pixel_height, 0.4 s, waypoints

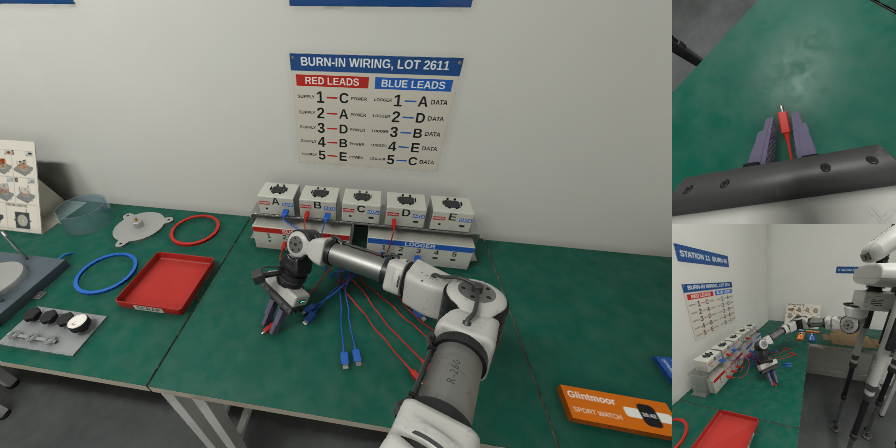R -157 642 413, -40 83 -38, -70 0 71, 21. Base. Head 7 39. Camera 657, 0 62 78, 100 0 0

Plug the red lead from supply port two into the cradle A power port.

R270323021501500500479 B500500500
